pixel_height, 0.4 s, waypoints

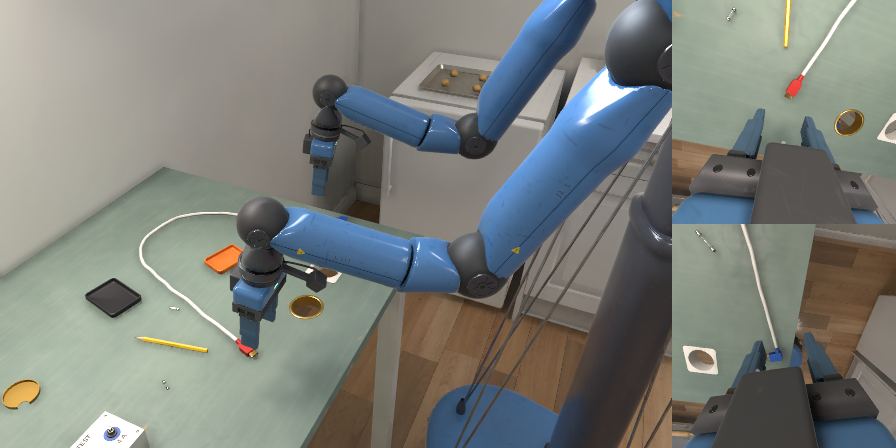R -36 684 1143, -11 99 1, 12 1 99, 56. L -127 683 677, -11 99 7, 35 -3 94, 53. Base. Camera 772, 0 57 82, 100 0 0

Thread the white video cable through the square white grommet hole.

R261189074502493524478 L206292074514539526480 B500500500
